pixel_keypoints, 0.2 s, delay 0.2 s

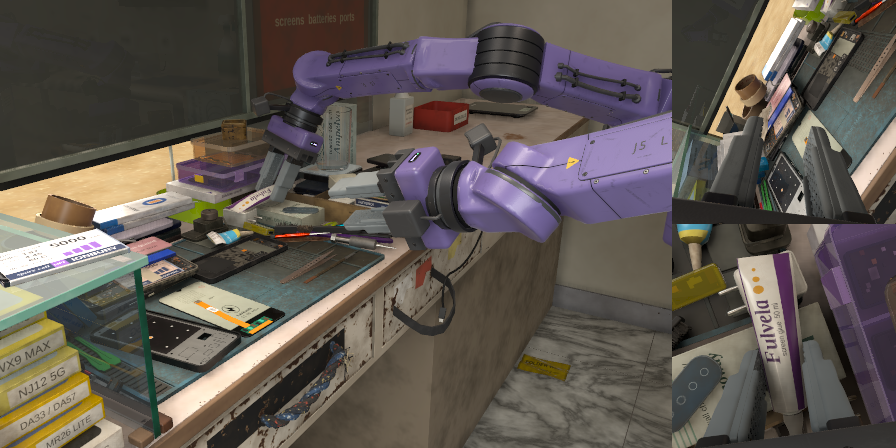R -114 -59 1105, -40 89 19, -69 -44 58, 30. L 17 -22 704, -74 3 67, 41 82 41, 32. Camera 378, 0 -94 -35

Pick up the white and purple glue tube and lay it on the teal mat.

R467312486446413481433402480 L605460501516503488512434513
